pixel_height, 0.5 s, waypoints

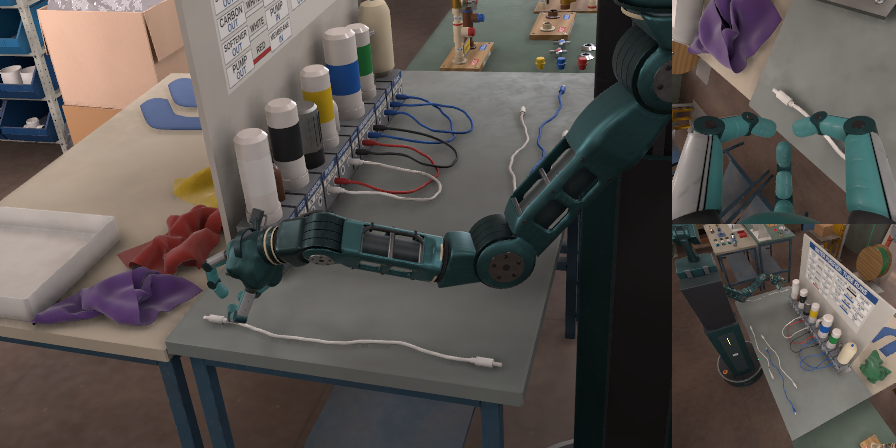R -267 791 1139, -52 82 23, 76 57 -32, 22, tips 0 -19 136, 17 10 136, -17 10 136. Base. Camera 850, -6 50 86, 99 12 0

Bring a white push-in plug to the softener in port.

R215312022500498500501t500500500i500500500m499500500 B500500500
